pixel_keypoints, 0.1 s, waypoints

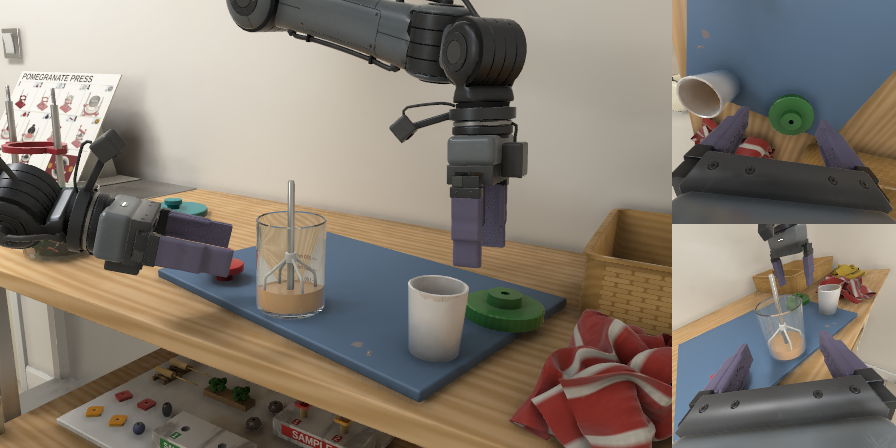R -129 26 636, 95 21 24, 18 25 -95, 94. L 162 24 640, 3 98 18, 49 -17 86, 94. Base. Camera 275, 3 -97 -25

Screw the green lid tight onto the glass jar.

R273499500385511500384559501 L678396496674535511660577507 B500500500
